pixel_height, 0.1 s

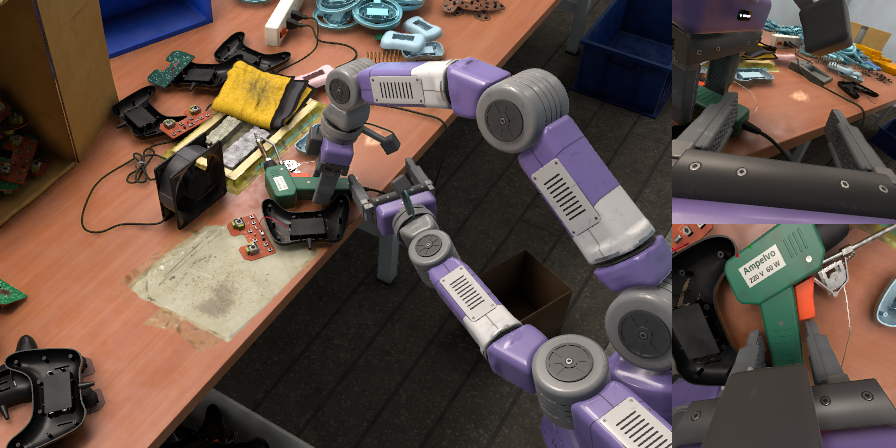R -20 1020 1124, -24 97 1, -3 -2 100, 46. L 84 995 1123, -33 7 94, 94 -7 33, 94. Camera 1043, 0 70 71, 100 0 0

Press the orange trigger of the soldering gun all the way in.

R321185022500500500512 L381177043500500499500
